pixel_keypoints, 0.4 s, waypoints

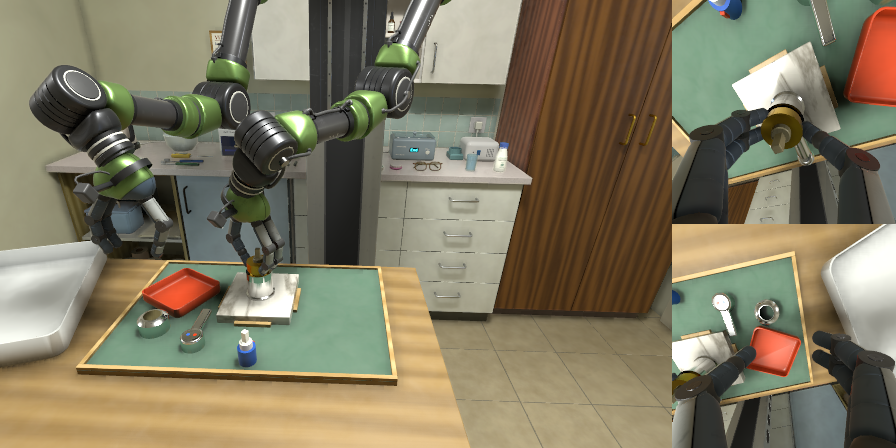R -337 35 624, -9 92 39, -99 -13 9, 62, tips 0 -40 145, 12 39 146, -12 39 146. L -148 71 701, 8 92 38, -84 -14 53, 34, tips 0 25 144, 12 -25 146, -12 -26 146. Base. Camera 1343, 2 -90 -43

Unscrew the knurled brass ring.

R289426500323535500275524500t500500500i500501500m500500500 L409468481410560468432551527t500469486i500524491m500527490 B500501500
